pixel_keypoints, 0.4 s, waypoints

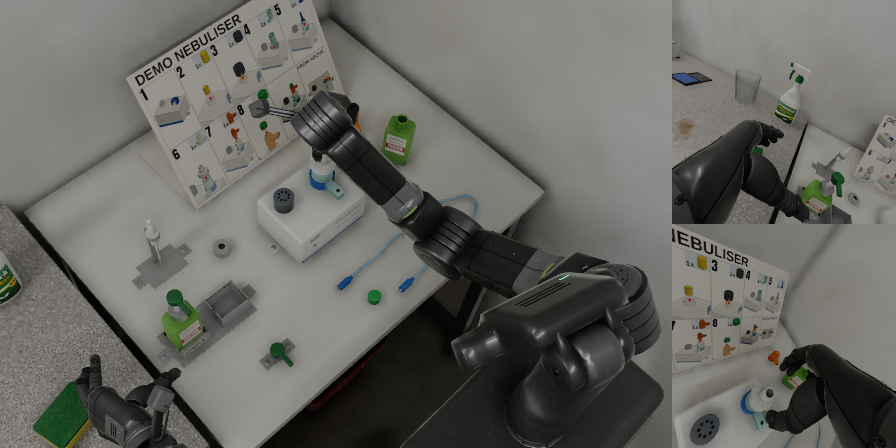R -24 -153 1380, -5 47 88, 21 -86 47, 60, tips 15 9 124, 23 84 126, 6 85 125, -10 40 66, -22 39 59. L -293 211 1134, 7 -40 92, 99 12 -2, 96, tips 15 12 123, 21 -106 124, 4 -106 125, -13 -107 122, -28 -104 102. Base. Camera 1322, 5 -52 -85

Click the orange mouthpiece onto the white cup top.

R488307500481399499491341501t501482500i494519499m499461464l500500500 L271792500338723500259708500 B500500500
